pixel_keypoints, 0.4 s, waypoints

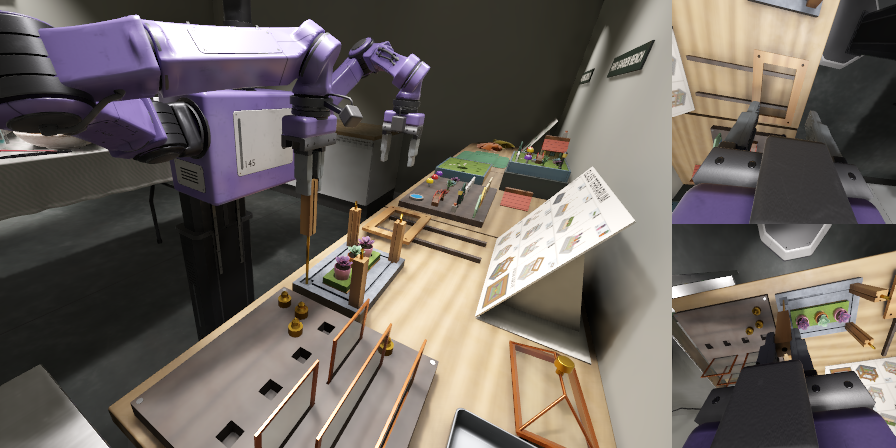R -50 -71 552, -6 90 43, 53 -34 78, 21. L 171 -180 831, -7 90 43, -85 -28 45, 67. Base. Camera 392, 7 -90 -43

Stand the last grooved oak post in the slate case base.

R473403561468497572475492540 L567334500 B500500500
